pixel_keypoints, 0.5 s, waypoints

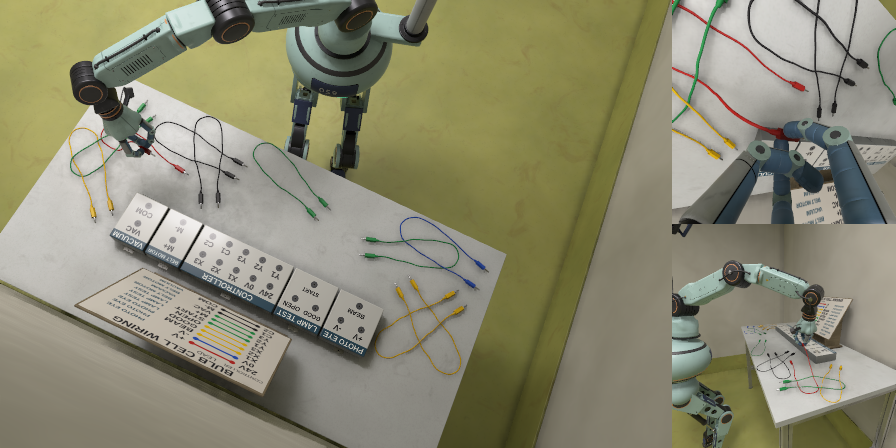R -511 -202 1473, 18 46 87, 81 43 -40, 17, tips 0 28 99, 10 2 142, -11 2 142. Base. Camera 1531, 11 -30 -95

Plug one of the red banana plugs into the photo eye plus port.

R271278363276306376283315387t500500500i487499493m513498493 B500500500
